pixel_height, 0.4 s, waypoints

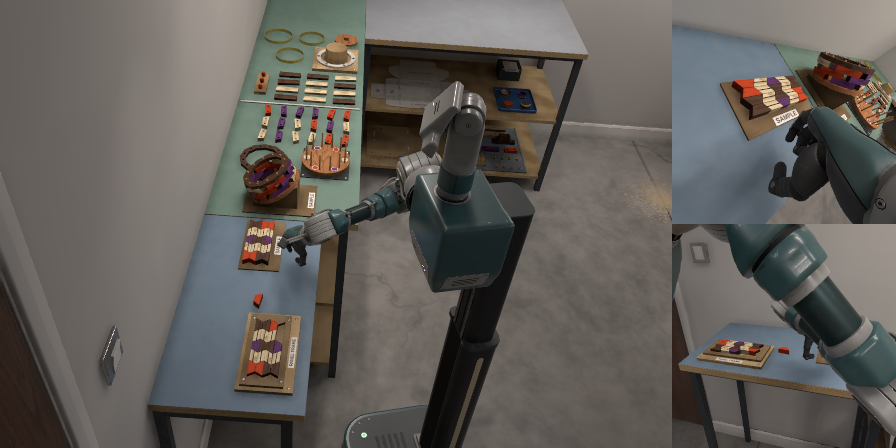R -49 1382 1378, -2 100 0, -52 -1 86, 19, tips 17 23 106, 17 70 107, 6 43 74, -10 40 66, -21 39 60. Base. Camera 1433, 4 67 74, 100 -5 0

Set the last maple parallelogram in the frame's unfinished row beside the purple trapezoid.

R299235028502547499501t500500500i500500500m500500500r500500500l500500500 B500500500
